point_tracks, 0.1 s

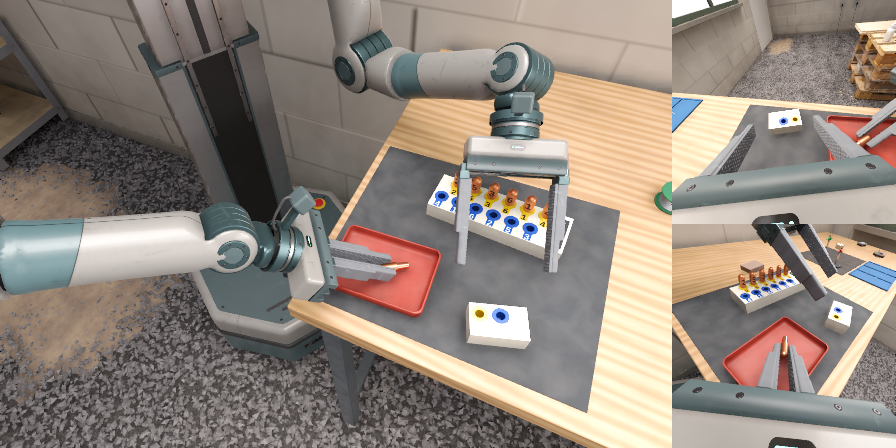R 74 67 698, 82 19 55, 21 77 -60, 14. L 234 49 617, -8 100 -1, -99 -8 14, 108. Camera 1451, -7 -59 -80
0: (318.3, 254.0, 0.633)
1: (379.4, 257.0, 0.708)
2: (385.4, 275.3, 0.688)
10: (510.7, 172.3, 0.619)
11: (456.7, 254.4, 0.627)
12: (552.7, 262.8, 0.608)

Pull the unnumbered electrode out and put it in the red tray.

0: (318.5, 253.8, 0.633)
1: (378.0, 252.2, 0.714)
2: (387.3, 280.0, 0.683)
10: (510.6, 172.4, 0.619)
11: (456.6, 254.5, 0.626)
12: (552.7, 262.9, 0.608)
